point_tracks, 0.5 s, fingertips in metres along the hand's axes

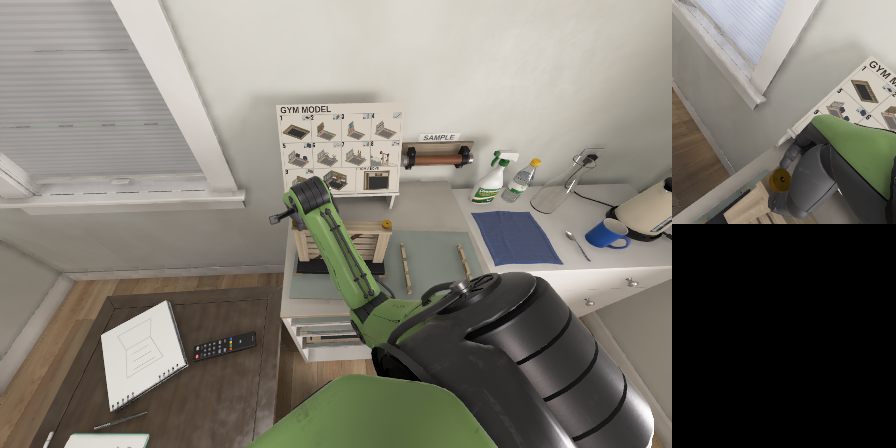R -114 -8 717, -1 61 79, -43 -72 55, 20, tips 14 23 124, 17 70 125, 7 45 75, -10 41 68. Base. Head -33 52. Camera 791, 0 -62 -79
0: (289.9, 190.5, 0.622)
1: (297.8, 225.1, 0.706)
2: (293.1, 215.3, 0.728)
3 thumb: (0.014, 0.023, 0.124)
4 index: (0.017, 0.070, 0.125)
5 middle: (0.007, 0.045, 0.075)
6 ring: (-0.010, 0.041, 0.068)
base: (0.000, 0.000, 0.000)
head: (-0.577, 0.906)

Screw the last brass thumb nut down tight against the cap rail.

0: (289.9, 190.5, 0.622)
1: (296.9, 223.0, 0.711)
2: (294.1, 217.3, 0.724)
3 thumb: (-0.001, 0.035, 0.125)
4 index: (0.030, 0.059, 0.124)
5 middle: (0.007, 0.045, 0.074)
